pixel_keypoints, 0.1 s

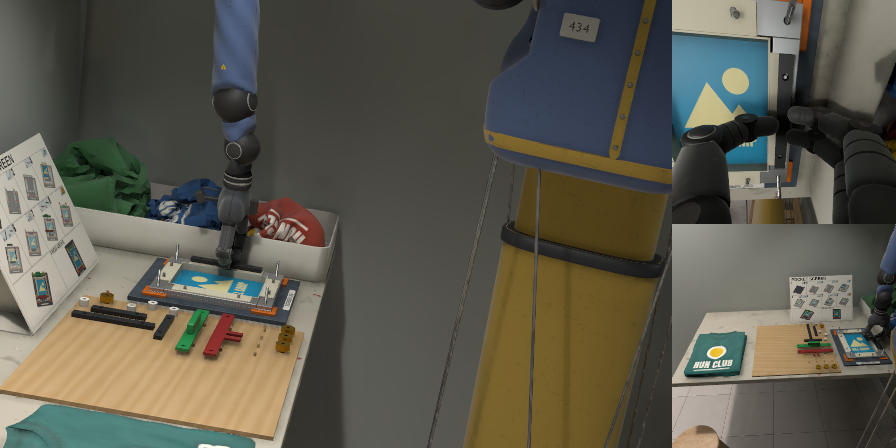R -236 83 2306, -15 92 36, 9 -35 93, 9, tips 0 -18 158, 15 14 160, -15 14 160. Camera 803, 15 -95 -28

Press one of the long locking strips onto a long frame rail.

R397478499390559498392550501t500496499i500504499m500504499
